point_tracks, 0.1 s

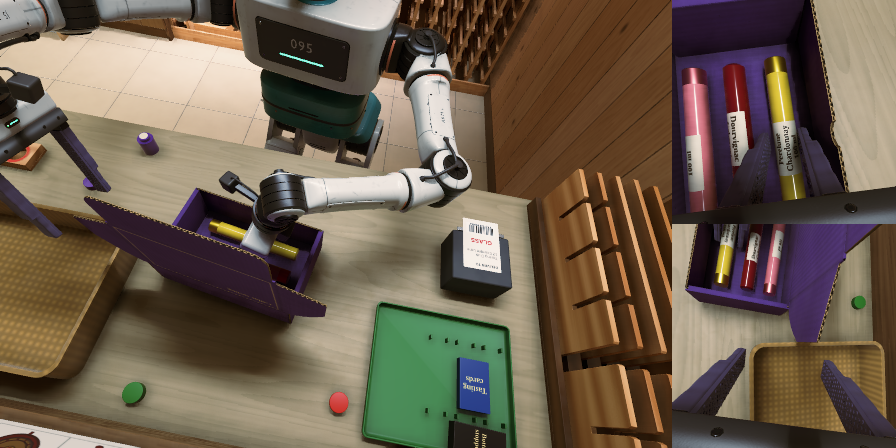R -418 -29 562, 12 68 72, -31 71 -63, 95. L -172 35 741, -36 28 89, 33 -85 41, 35. Base. Camera 1555, 8 -47 -88
0: (17.8, 141.5, 0.476)
1: (101.5, 182.2, 0.598)
2: (46.2, 230.9, 0.526)
10: (264.6, 223.5, 0.634)
11: (259.6, 228.3, 0.752)
12: (248.6, 250.7, 0.729)
base: (0.000, 0.000, 0.000)

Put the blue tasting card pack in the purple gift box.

0: (17.9, 141.6, 0.476)
1: (101.5, 182.3, 0.598)
2: (46.3, 231.0, 0.526)
10: (264.7, 212.1, 0.588)
11: (262.8, 211.8, 0.713)
12: (243.6, 251.1, 0.676)
